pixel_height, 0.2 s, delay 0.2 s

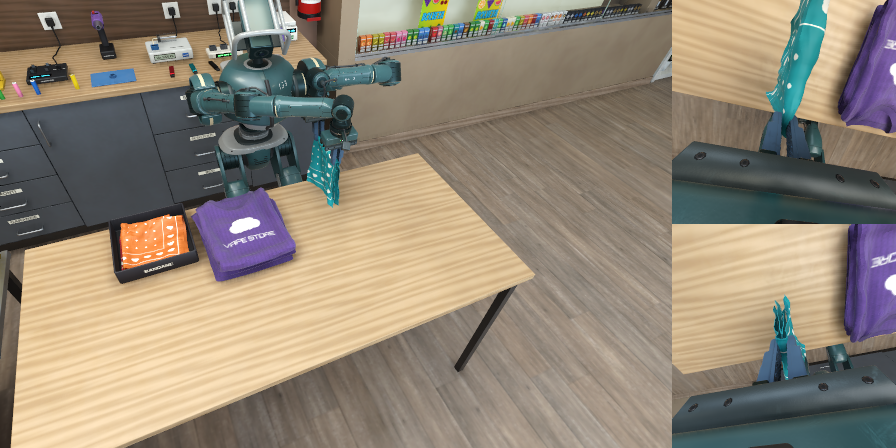R 48 832 1106, -5 99 9, -91 0 -42, 10. L -15 834 1247, 5 99 -10, -91 0 -42, 9. Base. Camera 1102, 4 72 70, 100 -6 0

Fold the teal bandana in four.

R335159271500500500492 L317135268500500500496 B497428500
